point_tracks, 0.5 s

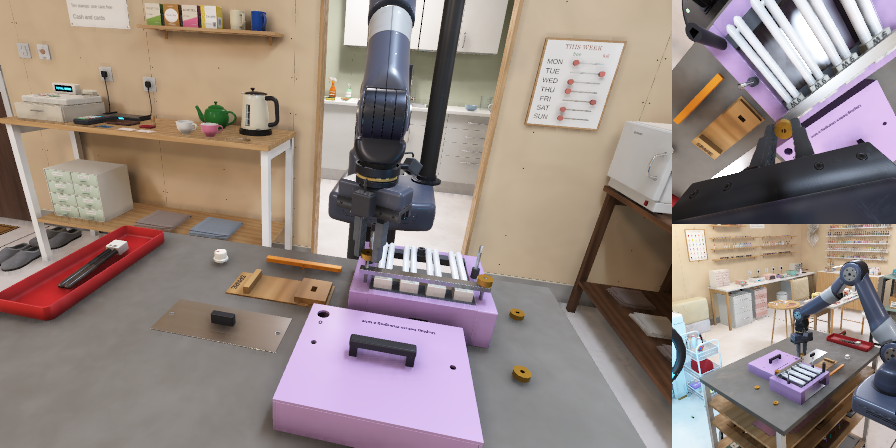R 55 46 637, -6 92 40, 83 27 -49, 23. Base. Camera 1290, 6 -92 -39
0: (374.9, 182.1, 0.589)
1: (356.4, 246.5, 0.647)
2: (378.7, 254.2, 0.626)
base: (0.000, 0.000, 0.000)

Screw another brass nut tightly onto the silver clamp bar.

0: (374.0, 189.1, 0.593)
1: (356.7, 252.8, 0.651)
2: (376.8, 260.0, 0.632)
